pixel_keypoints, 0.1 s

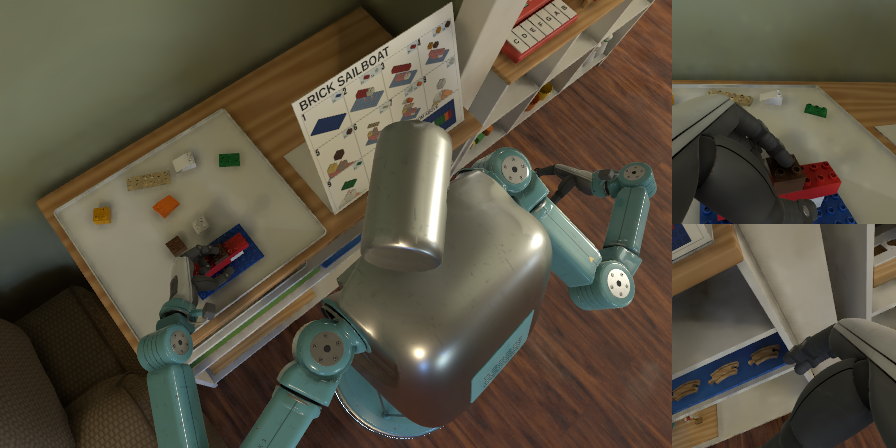R 492 -73 1222, -78 52 34, -17 -71 69, 96, tips 15 -12 123, 21 106 124, 4 106 125. L -234 76 991, 55 -23 80, 62 75 -22, 21, tips 15 -21 124, 17 -72 125, 6 -43 72. Base. Camera 1823, 6 -36 -93

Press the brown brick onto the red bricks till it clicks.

R740415500t500500500 L337585515392571512379545514t500500500i498500500m500500501 B500500500
